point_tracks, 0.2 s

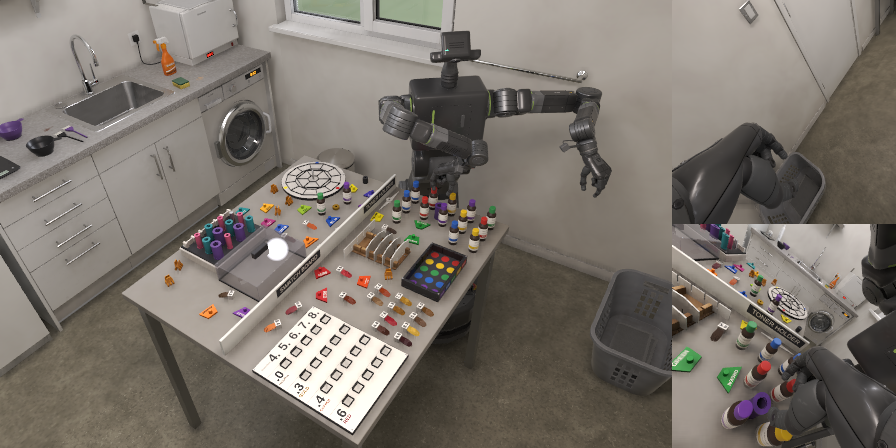R 398 -128 1985, -2 78 62, -80 -38 46, 28, tips 15 17 124, 15 76 126, 6 44 74, -10 40 66, -21 39 59. L 915 -120 1890, 5 77 63, -50 -53 68, 19, tips 15 -23 124, 15 -71 126, 6 -44 74, -10 -40 66, -22 -39 60. Base. Camera 1313, -6 -77 -63
0: (444.9, 162.1, 1.910)
1: (445.7, 191.4, 1.974)
2: (434.5, 186.9, 1.995)
3: (0.015, 0.017, 0.124)
4: (0.015, 0.076, 0.126)
5: (0.006, 0.044, 0.074)
6: (-0.010, 0.040, 0.066)
7: (-0.021, 0.039, 0.059)
10: (597.7, 161.7, 1.813)
11: (584.3, 187.2, 1.903)
12: (593.5, 192.5, 1.876)
13: (0.015, -0.023, 0.124)
14: (0.015, -0.071, 0.126)
15: (0.006, -0.044, 0.074)
16: (-0.010, -0.040, 0.066)
17: (-0.022, -0.039, 0.060)
base: (0.000, 0.000, 0.000)

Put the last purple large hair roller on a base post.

0: (444.1, 168.3, 1.926)
1: (445.2, 197.2, 1.990)
2: (434.1, 192.7, 2.012)
4: (0.014, 0.076, 0.126)
6: (-0.010, 0.040, 0.065)
7: (-0.021, 0.040, 0.059)
10: (597.8, 161.8, 1.813)
11: (584.4, 187.3, 1.903)
12: (593.5, 192.6, 1.876)
15: (0.006, -0.043, 0.075)
17: (-0.021, -0.039, 0.060)
